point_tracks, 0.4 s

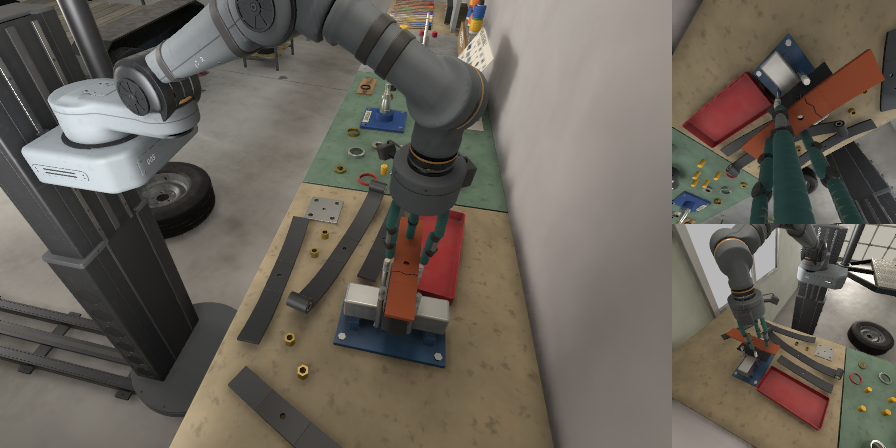R 131 41 645, 1 64 77, -22 75 -62, 53. Base. Camera 669, 2 -73 -68
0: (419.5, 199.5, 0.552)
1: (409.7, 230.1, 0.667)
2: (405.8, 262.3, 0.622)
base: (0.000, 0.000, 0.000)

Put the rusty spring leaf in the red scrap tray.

0: (435.0, 167.9, 0.609)
1: (426.8, 203.1, 0.720)
2: (423.3, 228.6, 0.678)
